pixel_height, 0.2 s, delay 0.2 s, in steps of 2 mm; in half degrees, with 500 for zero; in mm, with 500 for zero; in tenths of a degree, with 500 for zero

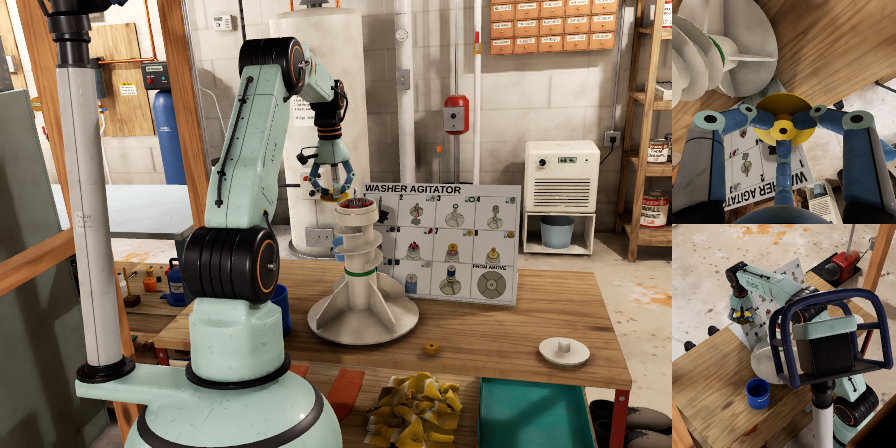R -34 417 1386, 0 100 0, -16 0 99, 23, tips 0 -20 132, 17 9 131, -17 9 131. Base. Camera 1409, -2 33 94, 100 7 0

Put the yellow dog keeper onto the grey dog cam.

R345175532499500500485t500504498i494497497m506497497
